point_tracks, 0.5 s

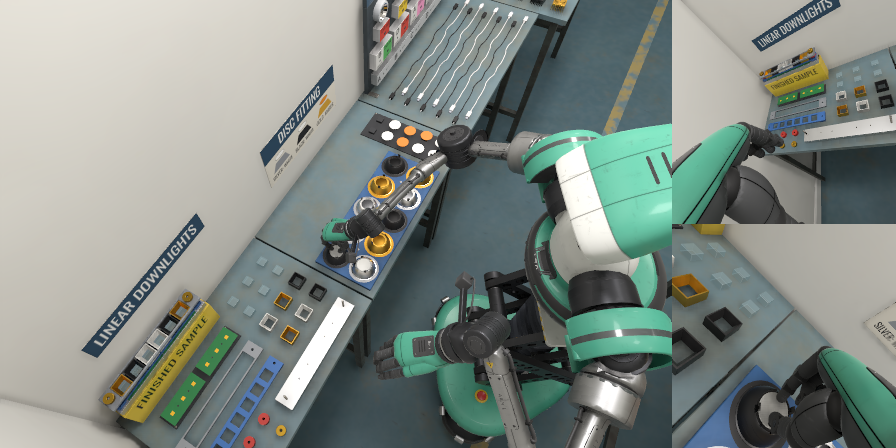R -1 75 1415, 6 49 87, -93 -28 22, 4, tips 15 33 124, 16 60 125, 6 43 74, -10 40 66, -22 39 60. L 145 257 916, 7 49 87, 100 -2 -7, 96, tips 15 12 123, 21 -106 124, 4 -106 125, -13 -107 122, -28 -104 102. Base. Camera 1318, -7 -49 -87
0: (331.9, 228.9, 1.310)
1: (338.3, 248.9, 1.412)
2: (330.9, 246.6, 1.418)
3: (0.015, 0.033, 0.124)
4: (0.016, 0.060, 0.125)
5: (0.006, 0.043, 0.074)
6: (-0.010, 0.040, 0.066)
7: (-0.022, 0.039, 0.060)
10: (414.1, 337.5, 0.812)
11: (439.4, 354.9, 0.912)
12: (379.4, 354.8, 0.920)
13: (0.015, 0.012, 0.123)
14: (0.021, -0.106, 0.124)
15: (0.004, -0.106, 0.125)
16: (-0.013, -0.107, 0.122)
17: (-0.028, -0.104, 0.102)
base: (0.000, 0.000, 0.000)

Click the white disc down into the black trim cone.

0: (332.8, 232.7, 1.330)
1: (339.3, 252.0, 1.432)
2: (332.6, 250.0, 1.437)
3: (0.016, 0.035, 0.124)
4: (0.016, 0.059, 0.125)
5: (0.006, 0.043, 0.071)
6: (-0.010, 0.040, 0.063)
7: (-0.021, 0.039, 0.057)
10: (412.3, 337.4, 0.813)
11: (437.9, 354.8, 0.913)
12: (378.1, 354.7, 0.921)
